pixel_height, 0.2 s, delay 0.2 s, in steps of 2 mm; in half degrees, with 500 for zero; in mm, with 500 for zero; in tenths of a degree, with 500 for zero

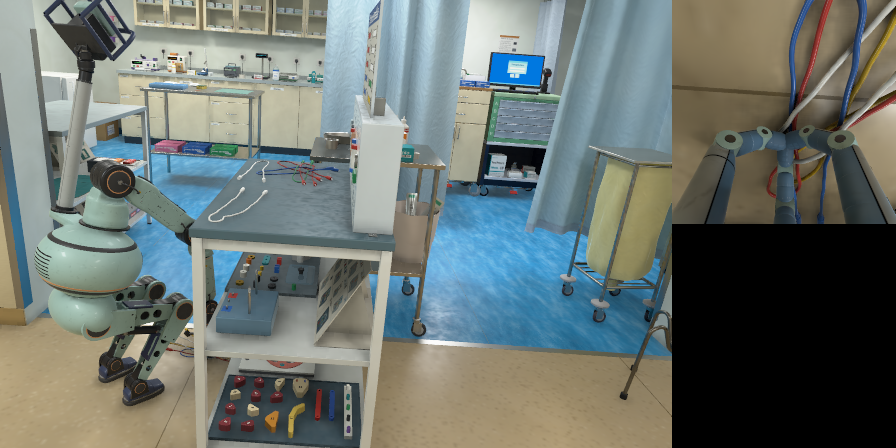R -469 1324 1919, 3 100 -2, 46 0 89, 0, tips 0 -4 134, 6 5 135, -5 5 135. Base. Camera 1336, 2 33 94, 100 -7 0

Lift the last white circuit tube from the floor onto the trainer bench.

R209352014500500500501t500512492i486491488m514490488
